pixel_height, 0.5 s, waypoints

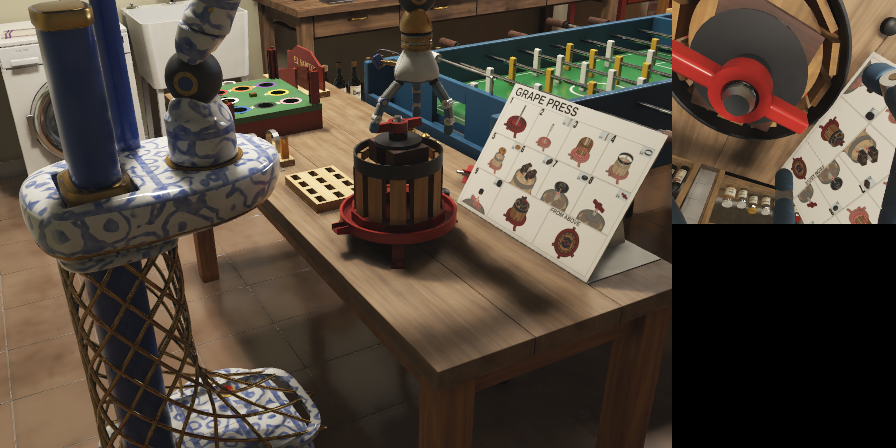R 144 456 1360, 1 100 0, 92 -1 40, 141, tips 0 -94 138, 61 35 147, -61 35 147. Base. Camera 707, -2 45 89, 100 4 0

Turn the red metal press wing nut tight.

R431113250500500501462t500556510i501500499m500500500 B500500500
